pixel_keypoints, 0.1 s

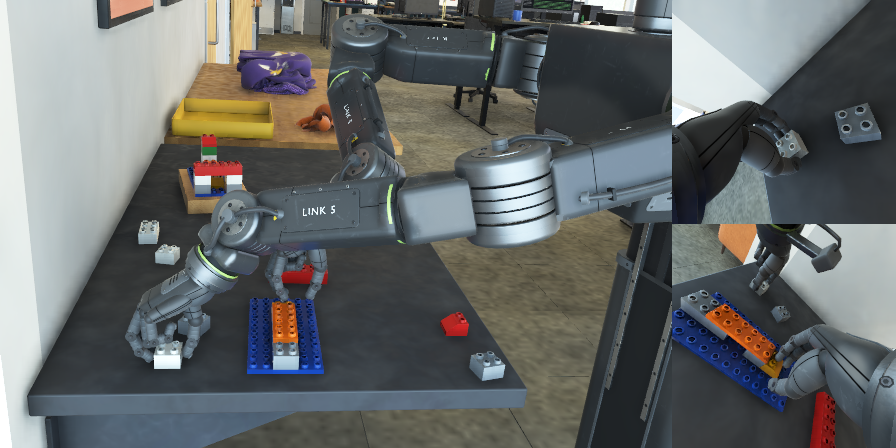R -56 97 945, -7 93 35, -99 -3 -12, 24, tips 12 21 105, 20 58 105, 5 57 105, -8 34 55, -18 33 50. L -209 157 823, -7 94 35, 99 2 15, 32, tips 13 -17 104, 20 -61 105, 6 -62 105, -8 -34 55, -18 -33 50. Base. Camera 465, 7 -94 -35

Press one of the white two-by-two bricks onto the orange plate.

R464482500477599500443599500i500500500m500500500r500500500l500500500 L331555500352685500314685500t500499500i500502500m500504500r500501500l500500500 B500500500
